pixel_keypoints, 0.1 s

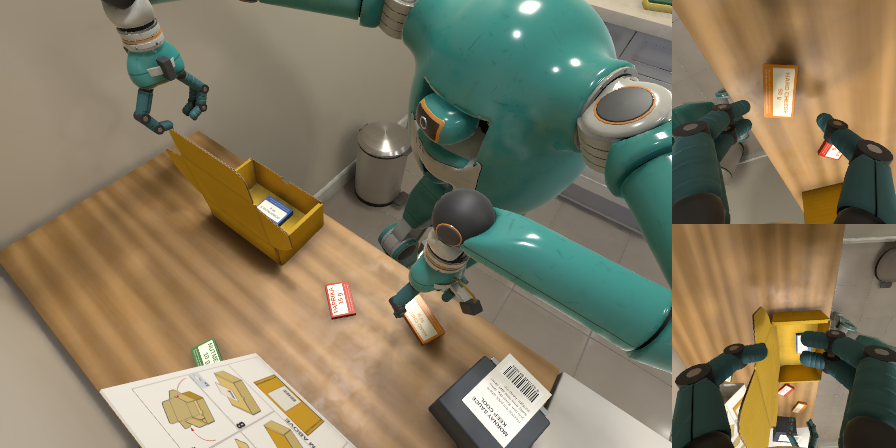R -290 -190 677, 5 63 78, 63 -63 46, 32, tips 0 -25 129, 12 24 131, -12 24 131. L 149 132 623, -2 59 80, -90 34 -27, 73, tips 0 46 145, 12 -45 147, -12 -45 147. Base. Camera 655, 1 -60 -80

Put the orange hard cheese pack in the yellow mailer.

R318255499335358501356339498i500500500m500499499 L600564511561632509607598510t500499500i500499500m500499500 B500500500
